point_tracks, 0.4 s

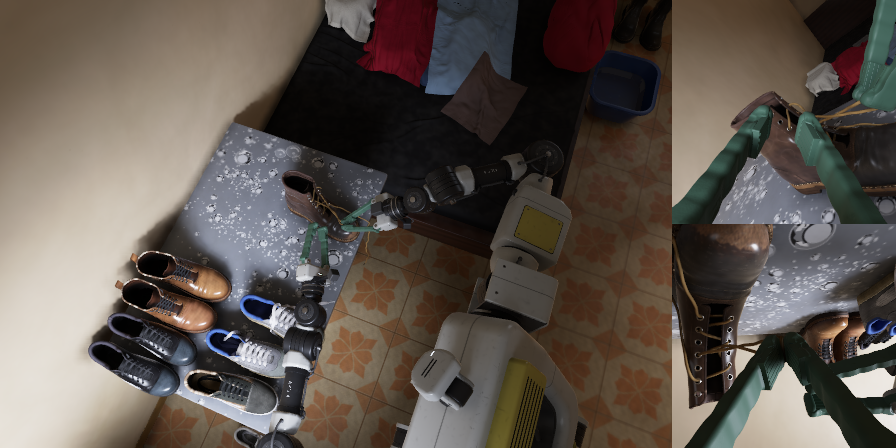R 33 2 1499, -79 27 55, 5 92 -38, 2. L -53 15 1451, 6 -92 37, 67 32 67, 23. Camera 1540, -4 -38 -93
0: (379.5, 212.6, 1.434)
1: (345.7, 220.5, 1.503)
2: (346.1, 227.2, 1.495)
10: (313.5, 267.8, 1.406)
11: (321.9, 230.6, 1.465)
12: (311.7, 226.0, 1.436)

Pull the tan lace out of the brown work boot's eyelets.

0: (385.2, 203.4, 1.417)
1: (348.5, 210.3, 1.477)
2: (348.9, 216.5, 1.470)
10: (321.6, 261.3, 1.424)
11: (331.3, 225.0, 1.482)
12: (321.8, 220.1, 1.455)
